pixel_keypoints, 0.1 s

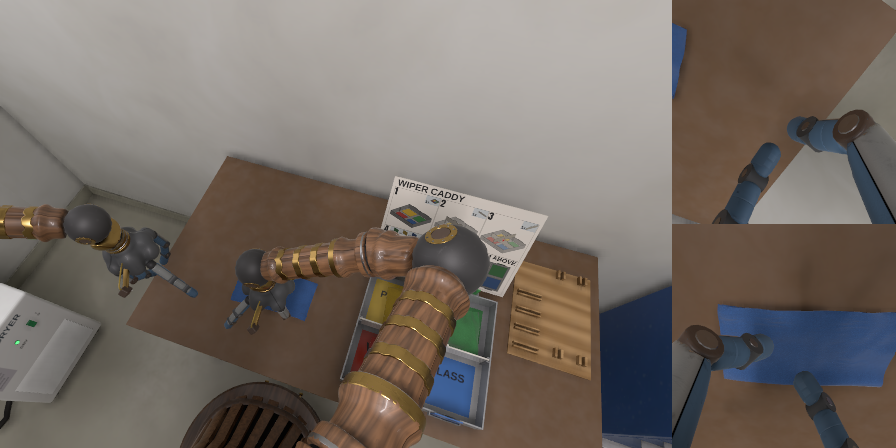R -169 210 1018, 1 41 91, -53 -77 36, 34, tips 0 -27 179, 146 0 157, 0 27 179, -146 0 157. L -494 116 986, 4 41 91, -56 77 -32, 16, tips 0 18 179, 146 0 158, 0 -18 179, -146 0 157. Base. Camera 1090, 0 -48 -88

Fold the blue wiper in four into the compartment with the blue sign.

R431587512444613512435595508t500500500i500500500m500500500r500500500 L298539500318567501326555499t500500500i500500500m500500500r500500500 B500500500
